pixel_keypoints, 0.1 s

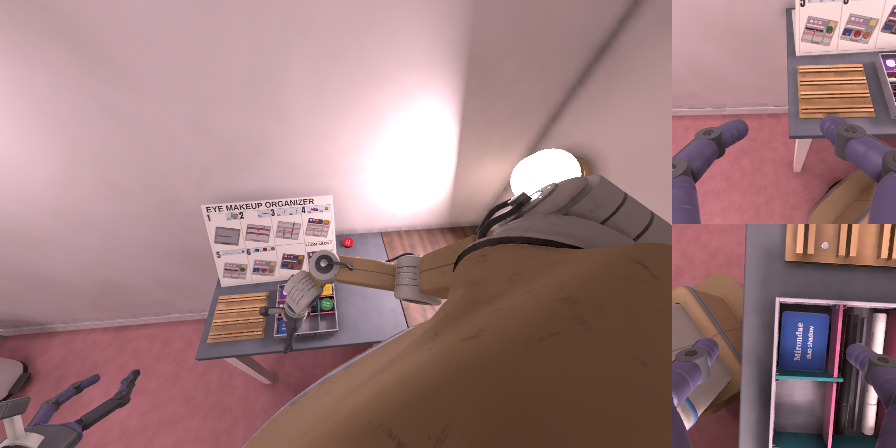R -144 307 659, -31 68 67, -11 -72 68, 94, tips 0 -56 146, 0 54 147. L -410 284 408, -8 -14 99, 99 -8 7, 52, tips 0 34 146, 0 -34 146. Base. Head -41 48. Camera 755, 0 -67 -74

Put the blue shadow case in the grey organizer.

R452642466447712447450630490t500483500i500518499 L192844500297727501253734500t500500500i500500500 B500500500
